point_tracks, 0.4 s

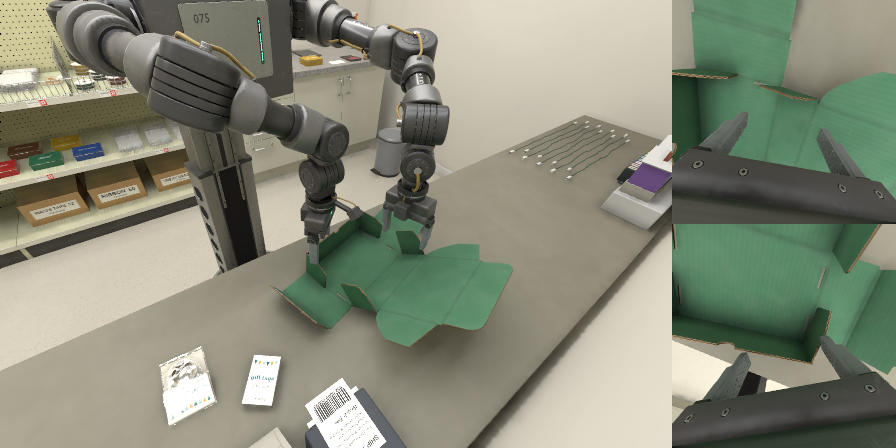R -40 51 761, -5 76 65, -23 63 -74, 98. L 175 28 769, 1 78 62, 76 40 -51, 96. Camera 630, 4 -75 -66
0: (320.0, 205.3, 0.683)
1: (325.2, 228.1, 0.805)
2: (312.7, 259.7, 0.718)
10: (410.2, 194.5, 0.694)
11: (424.2, 243.9, 0.739)
12: (384.1, 224.8, 0.799)

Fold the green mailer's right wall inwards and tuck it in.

0: (320.8, 209.7, 0.688)
1: (327.1, 230.9, 0.810)
2: (312.5, 262.9, 0.725)
10: (416.1, 194.3, 0.733)
11: (428.3, 241.1, 0.779)
12: (390.0, 222.7, 0.838)
